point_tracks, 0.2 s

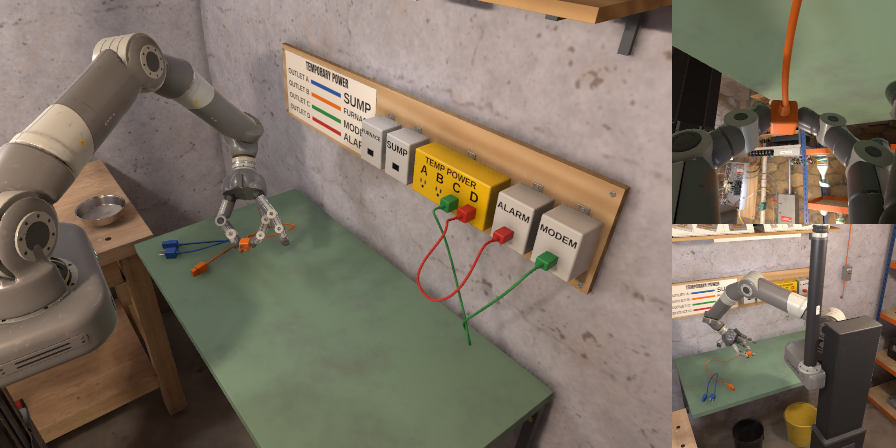R -226 37 1251, 4 99 -14, 100 -4 -1, 18, tips 0 -22 175, 30 95 176, 0 19 177, -30 97 176. Camera 887, -1 -83 -57
0: (243.6, 190.8, 1.267)
1: (236.9, 238.4, 1.251)
2: (252.0, 237.7, 1.250)
3: (0.000, -0.022, 0.175)
4: (0.030, 0.095, 0.176)
5: (0.000, 0.019, 0.177)
6: (-0.030, 0.097, 0.176)

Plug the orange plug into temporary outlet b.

0: (246.7, 189.3, 1.255)
1: (246.9, 236.8, 1.231)
2: (256.5, 235.7, 1.234)
3: (0.000, 0.006, 0.162)
4: (0.030, 0.094, 0.176)
5: (0.000, -0.024, 0.153)
6: (-0.030, 0.096, 0.176)
